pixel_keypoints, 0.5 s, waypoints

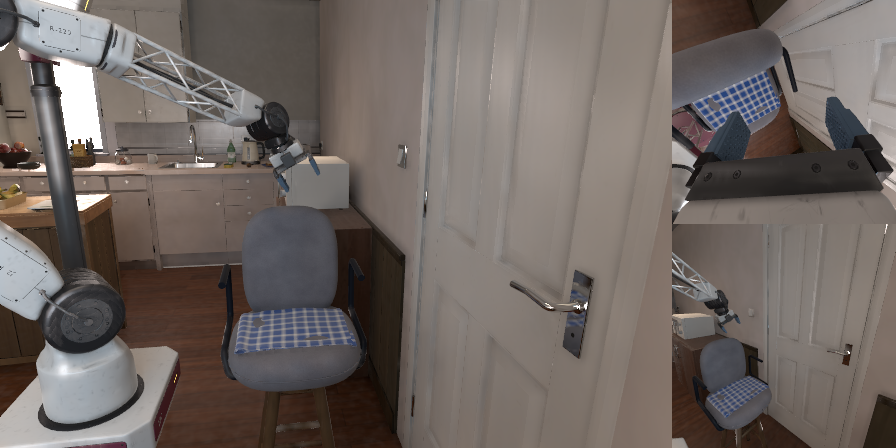R -103 -135 1204, 47 79 39, 88 -46 -11, 94. Camera 1329, 1 -97 -25

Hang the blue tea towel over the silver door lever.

R452428460462486483491470434
